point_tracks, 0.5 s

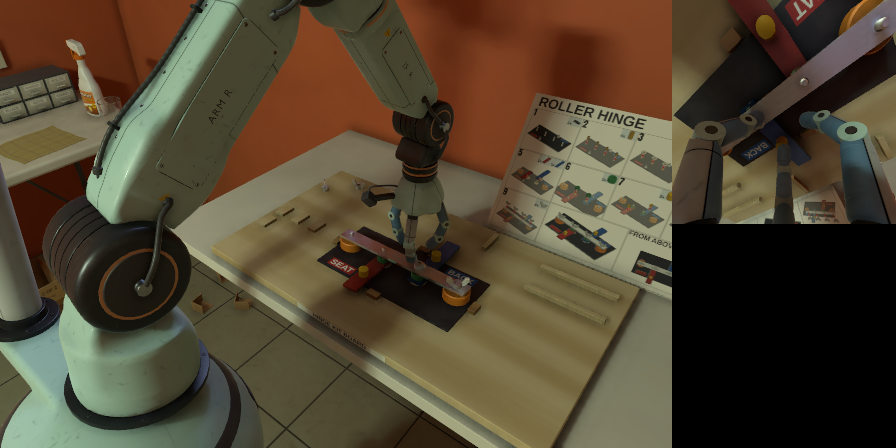R 149 39 937, 4 82 57, 34 -55 77, 45, tips 0 -34 148, 26 14 147, -25 15 146. Base. Camera 650, -4 -82 -57
0: (417.5, 188.7, 0.869)
1: (410.3, 253.8, 0.912)
2: (417.7, 233.7, 0.962)
3: (0.000, -0.034, 0.148)
4: (0.026, 0.014, 0.147)
5: (-0.025, 0.015, 0.146)
base: (0.000, 0.000, 0.000)

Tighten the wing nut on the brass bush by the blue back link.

0: (437.2, 193.0, 0.855)
1: (428.6, 257.9, 0.901)
2: (435.4, 238.9, 0.947)
3: (0.000, -0.027, 0.146)
4: (0.026, 0.014, 0.146)
5: (-0.026, 0.015, 0.146)
